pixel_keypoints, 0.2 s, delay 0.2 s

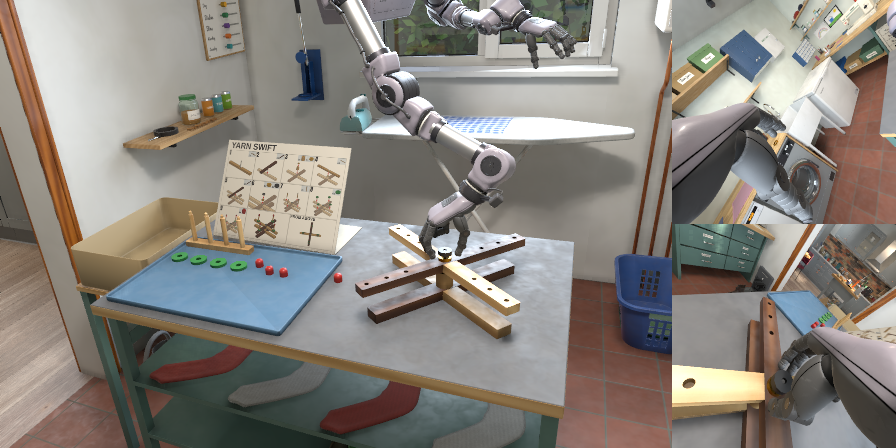R 250 64 1235, 7 91 40, -100 4 8, 42, tips 14 18 124, 23 76 125, 5 74 125, -12 42 59, -27 39 54. L 633 -488 1602, 42 90 15, -35 1 94, 96, tips 15 12 123, 26 -105 124, 5 -106 125, -16 -106 122, -40 -102 103. Base. Camera 691, -7 -91 -41

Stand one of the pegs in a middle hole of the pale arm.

R608463498623535498593537498t501500500i500499500m500502500r500499506l500499504 L696197500 B500500500
